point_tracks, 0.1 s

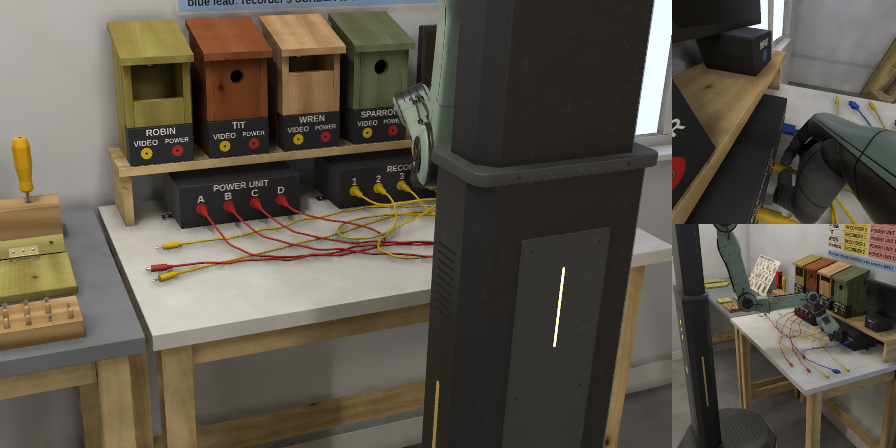R 201 -76 1862, -28 68 68, 95 8 31, 0, tips 20 42 128, 25 65 131, 8 54 76, -13 51 67. Base. Camera 630, 1 -93 -36
0: (448.6, 146.6, 1.781)
1: (424.1, 187.5, 1.859)
2: (432.6, 188.3, 1.866)
3: (0.020, 0.042, 0.128)
4: (0.025, 0.065, 0.131)
5: (0.008, 0.054, 0.076)
6: (-0.013, 0.051, 0.067)
base: (0.000, 0.000, 0.000)

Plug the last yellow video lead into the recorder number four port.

0: (449.2, 146.6, 1.782)
1: (424.6, 187.4, 1.860)
2: (433.1, 188.3, 1.866)
3: (0.022, 0.044, 0.127)
4: (0.025, 0.062, 0.130)
5: (0.008, 0.053, 0.076)
